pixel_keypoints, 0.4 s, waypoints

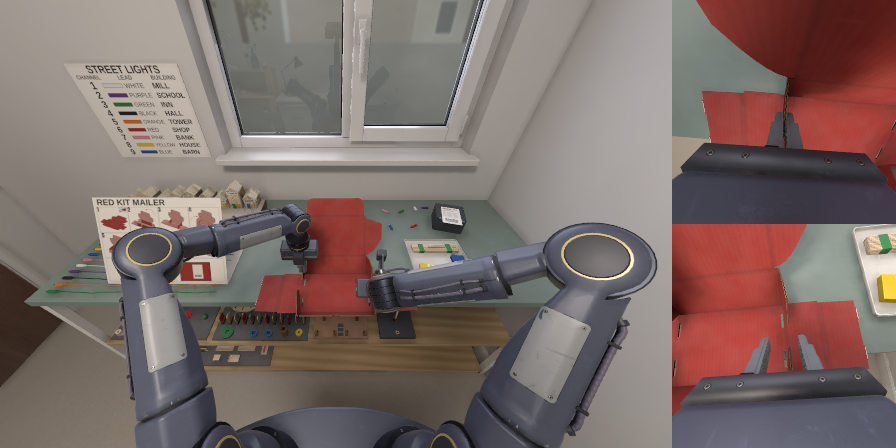R 111 195 704, 0 21 98, 100 0 0, 40. L -113 152 764, 0 74 68, 100 0 1, 2. Base. Head 0 40. Camera 1412, 0 -76 -65

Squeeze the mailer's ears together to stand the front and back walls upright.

R539605552 L461547466467571494464571494 B500500500
